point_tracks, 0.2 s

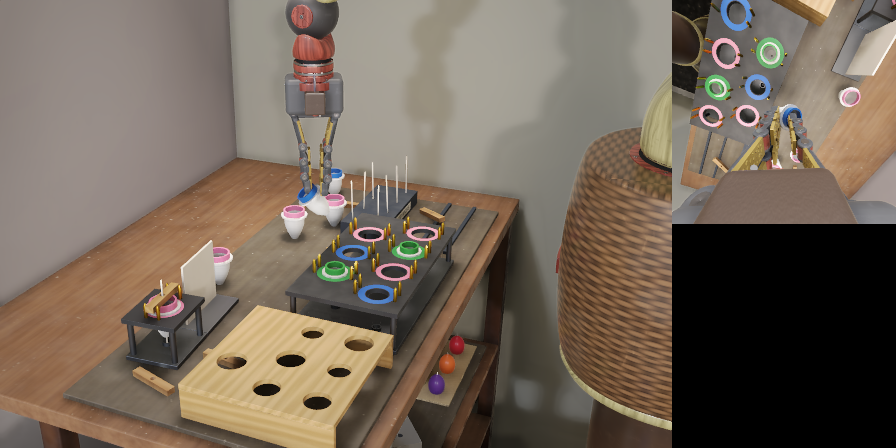R -34 -72 1346, 1 91 41, -100 3 -5, 13. Base. Camera 687, 0 -91 -41
0: (313.4, 110.8, 1.297)
1: (324.5, 179.9, 1.347)
2: (305.1, 180.5, 1.345)
base: (0.000, 0.000, 0.000)

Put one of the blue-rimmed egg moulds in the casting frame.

0: (315.4, 111.0, 1.292)
1: (322.8, 180.9, 1.340)
2: (310.7, 180.5, 1.342)
